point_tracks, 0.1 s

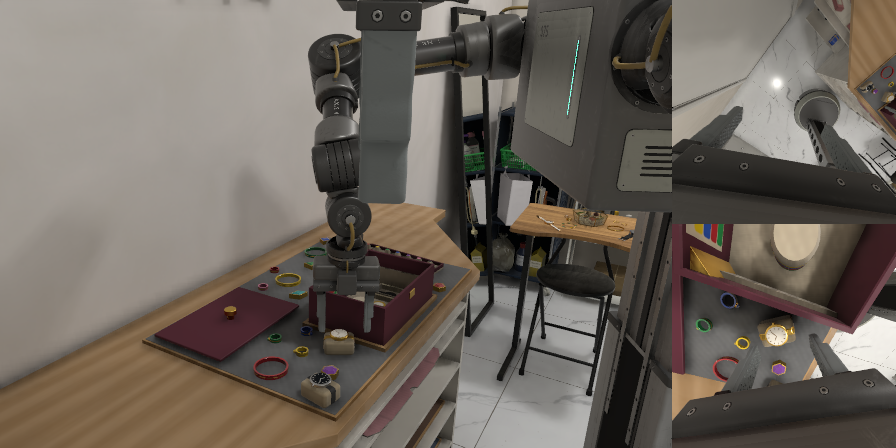R 15 176 976, -2 95 33, 100 1 3, 68. L 23 -41 306, -2 95 33, 4 -32 95, 110. Base. Camera 552, 2 -95 -32
0: (345.4, 259.8, 0.937)
1: (318.6, 322.5, 0.975)
2: (368.5, 322.9, 0.977)
10: (387.7, -98.1, 0.267)
11: (374.0, 129.2, 0.367)
12: (382.3, 177.7, 0.244)
base: (0.000, 0.000, 0.000)

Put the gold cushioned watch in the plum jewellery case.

0: (339.3, 261.7, 0.949)
1: (313.1, 323.7, 0.987)
2: (362.3, 324.0, 0.989)
10: (387.0, -98.2, 0.267)
11: (373.5, 129.0, 0.367)
12: (381.5, 177.2, 0.245)
